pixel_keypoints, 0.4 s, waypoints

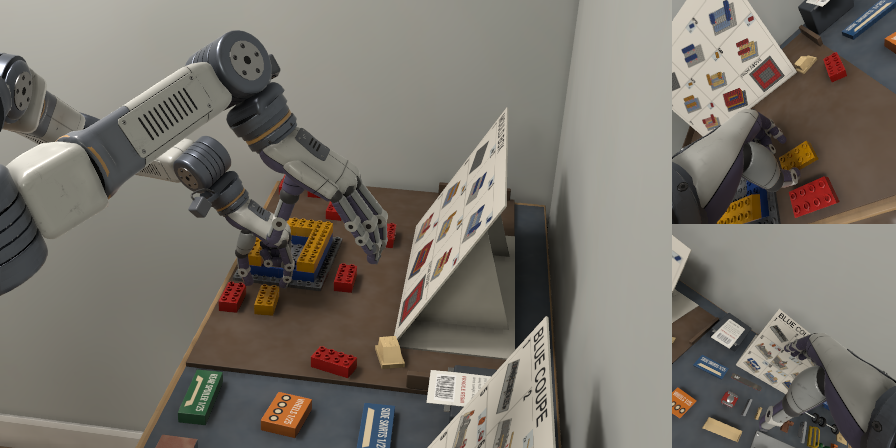R -13 17 1107, -3 89 45, 99 10 -14, 96, tips 15 -12 123, 21 106 124, 4 106 125, -13 107 122, -28 104 102. L -116 92 1622, -2 89 45, -99 -7 9, 27, tips 15 -18 125, 15 -76 126, 6 -43 74, -10 -40 66, -21 -39 60. Base. Camera 1742, 2 -89 -45

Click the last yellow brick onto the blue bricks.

R489374500 L429508508418601508443603508t499494500i500506500m500500500r500500500l500500499 B500500500
